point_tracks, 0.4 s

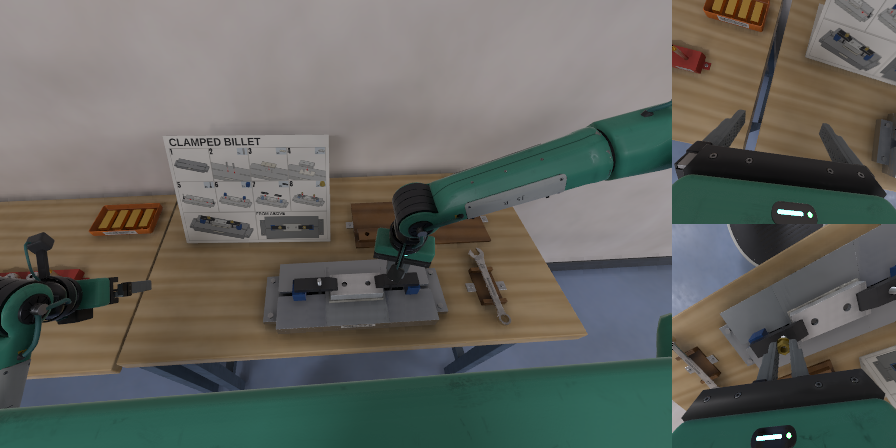R 134 106 636, 0 62 78, -98 -17 14, 16. L -453 134 579, -7 13 99, 99 -10 8, 110. Base. Head -4 52. Camera 1543, 0 -61 -79
0: (404.8, 239.6, 0.542)
1: (402.7, 271.7, 0.634)
2: (386.6, 268.6, 0.639)
10: (62.0, 295.7, 0.461)
11: (147.2, 284.4, 0.584)
12: (80.4, 291.9, 0.574)
base: (0.000, 0.000, 0.000)
head: (-0.069, 0.907)

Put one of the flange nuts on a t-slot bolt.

0: (404.4, 241.0, 0.548)
1: (398.8, 271.5, 0.642)
2: (390.0, 269.9, 0.644)
10: (62.0, 295.6, 0.461)
11: (147.2, 284.3, 0.585)
12: (80.4, 291.9, 0.574)
head: (-0.066, 0.907)
